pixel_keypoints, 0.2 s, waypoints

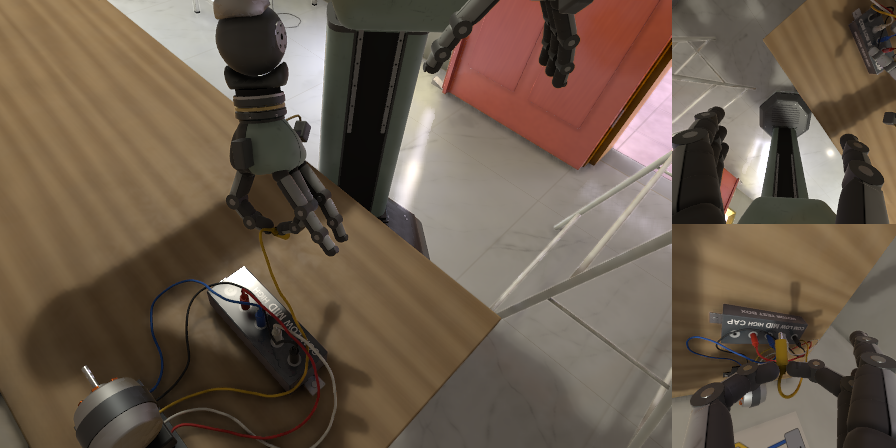R -77 12 587, 7 93 37, 92 8 -39, 6, tips 0 -14 129, 23 80 145, 0 10 131, -23 86 142. L 190 -192 537, -7 62 78, -100 1 -10, 126, tips 0 76 145, 23 -74 147, 0 -74 147, -23 -74 147. Base. Camera 634, 7 -62 -78

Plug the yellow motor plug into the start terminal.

R390397570391535509405533523t500508495i500500500m500488492r500501498 L701116500599255500716260500 B500500500
